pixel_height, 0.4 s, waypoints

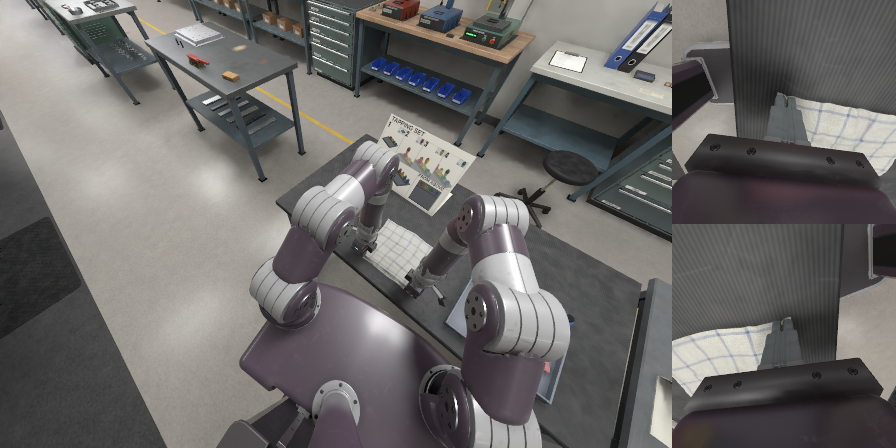R 278 831 236, 0 100 1, -69 1 -72, 2. L 106 831 388, 0 100 -1, 69 1 72, 2. Base. Camera 845, 0 85 53, 100 0 0

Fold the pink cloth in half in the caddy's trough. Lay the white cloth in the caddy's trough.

R412287038500500500501 L362248037500500500501 B500500500
